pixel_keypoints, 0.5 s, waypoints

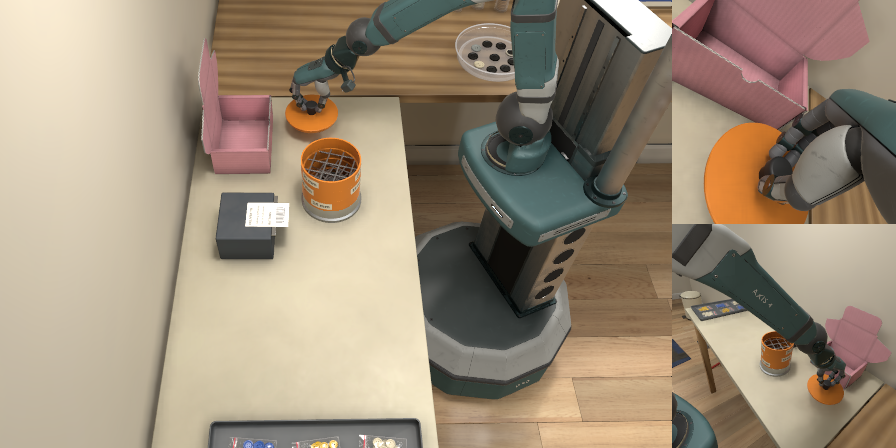R -58 -273 1483, -1 59 80, -96 -24 16, 19, tips 16 30 124, 21 62 125, 4 65 125. Base. Camera 1904, 1 -60 -80

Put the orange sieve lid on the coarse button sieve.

R475211424481282430470280428t501515496i499490497m501493498 B500500500
